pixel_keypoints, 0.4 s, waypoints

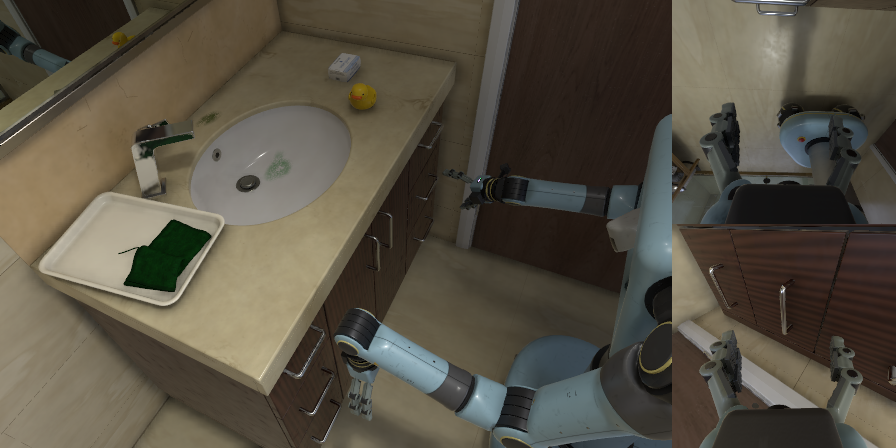R 360 -110 1477, -51 -9 86, -58 -70 -42, 104. L 83 350 1037, 20 68 71, 46 -70 55, 104. Camera 1241, -9 -65 -76

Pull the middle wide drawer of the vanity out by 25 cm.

R629446538607455527597432544 L529702501549705501525781501
